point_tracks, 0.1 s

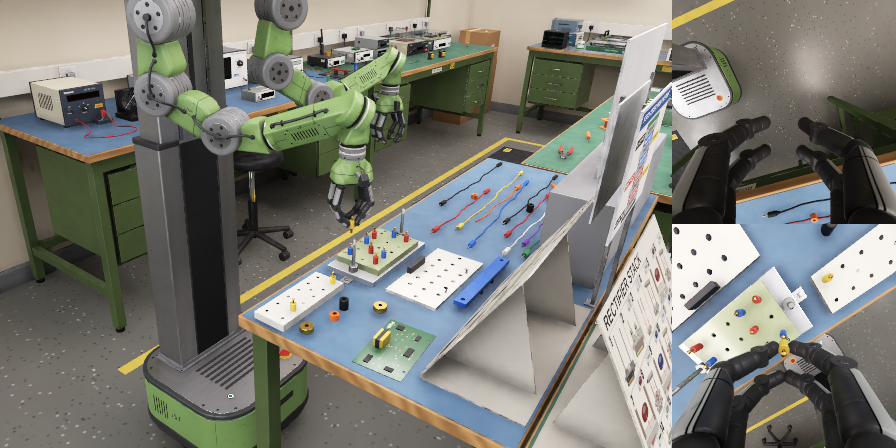R 31 -14 1313, -3 91 42, -94 12 -32, 8, tips 18 -11 146, 18 12 146, -18 6 144, -18 -6 144. L 173 -293 1911, -3 90 43, 84 -21 51, 30, tips 18 23 146, 18 -23 147, -18 -23 147, -18 23 147. Base. Camera 1472, 3 -90 -43
0: (350.6, 168.4, 1.263)
1: (353.9, 216.3, 1.318)
2: (342.9, 217.6, 1.309)
3: (0.018, -0.011, 0.146)
4: (0.018, 0.012, 0.146)
5: (-0.018, 0.006, 0.144)
6: (-0.018, -0.006, 0.144)
10: (388.2, 101.9, 1.859)
11: (391.5, 136.0, 1.923)
12: (380.0, 138.0, 1.898)
13: (0.018, 0.023, 0.146)
14: (0.018, -0.023, 0.147)
15: (-0.018, -0.023, 0.147)
16: (-0.018, 0.023, 0.147)
base: (0.000, 0.000, 0.000)

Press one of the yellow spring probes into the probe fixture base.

0: (356.6, 172.9, 1.300)
1: (358.2, 219.3, 1.355)
2: (350.7, 220.5, 1.347)
3: (0.018, -0.004, 0.143)
4: (0.019, 0.002, 0.142)
5: (-0.018, 0.002, 0.142)
6: (-0.018, -0.002, 0.142)
10: (388.3, 101.9, 1.860)
11: (391.6, 136.0, 1.923)
12: (380.0, 138.0, 1.898)
13: (0.018, 0.023, 0.147)
